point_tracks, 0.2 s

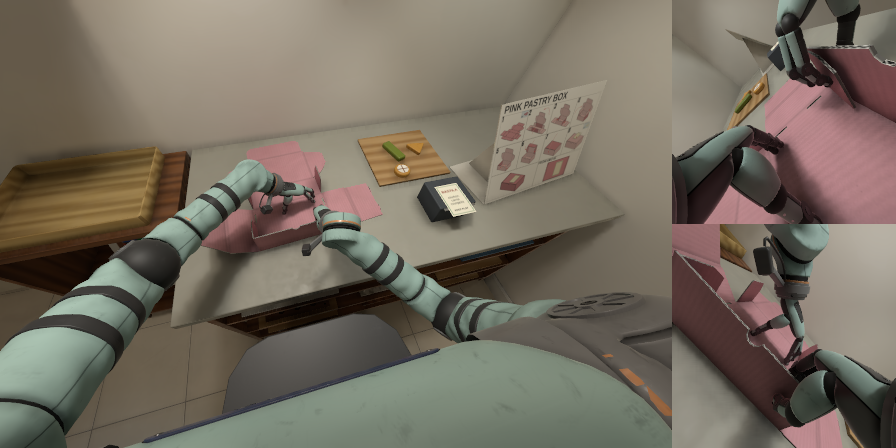R -42 8 646, -6 41 91, -31 -87 38, 6, tips 12 36 100, 17 53 103, 4 55 103. L -120 -59 727, 1 51 86, -88 41 -24, 81, tips 13 11 103, 18 -90 104, 4 -90 105. Base. Head -14 53. Camera 1398, 2 -53 -85
0: (320.6, 205.4, 0.537)
1: (321.7, 229.6, 0.641)
2: (319.2, 221.7, 0.650)
3: (0.012, 0.036, 0.100)
4: (0.017, 0.053, 0.103)
5: (0.004, 0.055, 0.103)
10: (291.4, 179.6, 0.624)
11: (283.4, 211.0, 0.715)
12: (311.9, 198.8, 0.739)
13: (0.013, 0.011, 0.103)
14: (0.018, -0.090, 0.104)
15: (0.004, -0.090, 0.105)
base: (0.000, 0.000, 0.000)
head: (-0.250, 0.929)

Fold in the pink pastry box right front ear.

0: (319.9, 205.5, 0.537)
1: (320.8, 228.9, 0.642)
2: (318.8, 222.8, 0.650)
3: (0.016, 0.053, 0.092)
4: (0.017, 0.036, 0.097)
5: (0.004, 0.047, 0.102)
10: (292.4, 183.4, 0.638)
11: (284.8, 213.7, 0.728)
12: (310.7, 203.0, 0.752)
13: (0.015, 0.005, 0.104)
14: (0.018, -0.089, 0.104)
15: (0.002, -0.093, 0.106)
